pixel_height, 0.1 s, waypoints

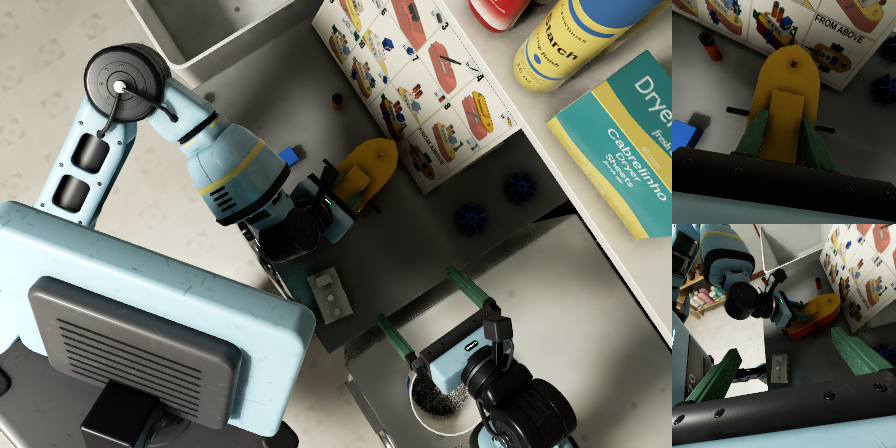R 115 752 -44, -51 60 61, 83 17 53, 110. L 19 982 145, 45 76 46, 72 0 -69, 39. Base. Camera 1069, 0 100 8, 100 0 0

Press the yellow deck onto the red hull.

R419299317 L342185089500474500489 B500500500
